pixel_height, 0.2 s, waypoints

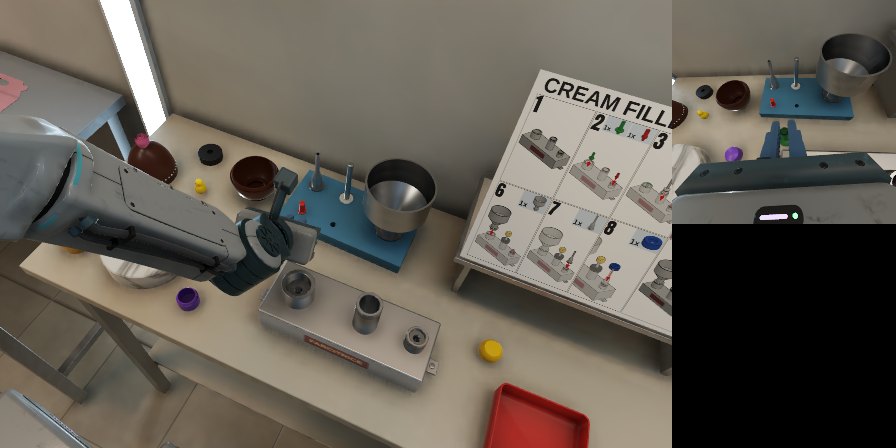R -30 596 433, 22 67 71, 95 1 -31, 10. Camera 765, 5 81 59, 100 -6 0

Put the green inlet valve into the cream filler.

R276241171499499500490
